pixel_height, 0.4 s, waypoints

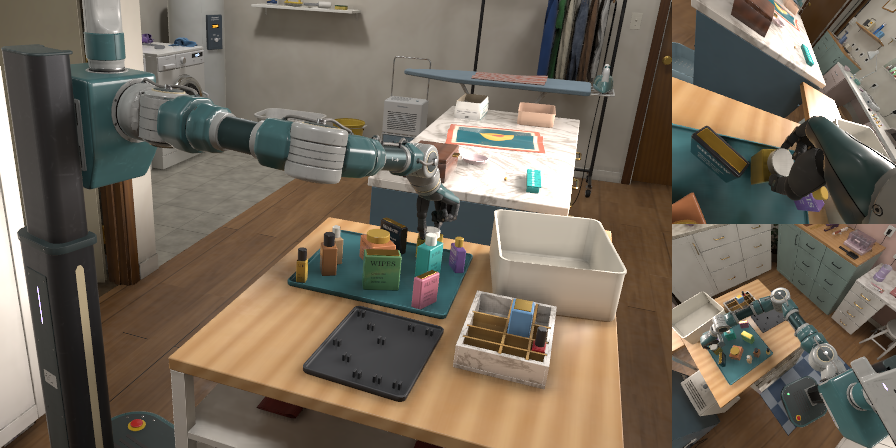R 244 547 1363, 1 100 2, 67 -2 74, 24, tips 15 18 124, 15 72 126, 6 43 74, -10 40 66, -21 39 60. Base. Camera 618, 2 37 93, 100 -4 0

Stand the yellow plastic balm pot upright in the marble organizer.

R430227076500500500484t501513498i501489498m500500495r500500495l501501496 B499500500
